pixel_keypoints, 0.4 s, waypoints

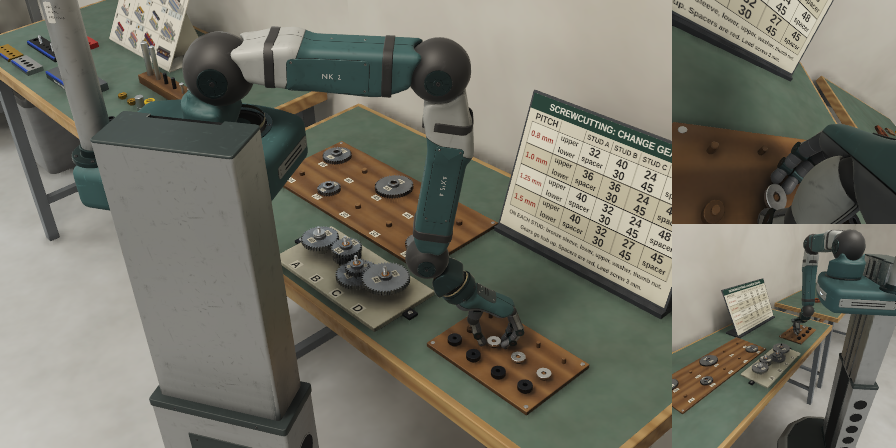R 296 216 1698, 11 82 56, 99 -3 -15, 26, tips 15 26 124, 23 67 125, 6 67 125. Base. Camera 1173, -9 -82 -56

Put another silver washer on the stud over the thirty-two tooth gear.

R655596500649670499663670501t500502499i500492500m500498500
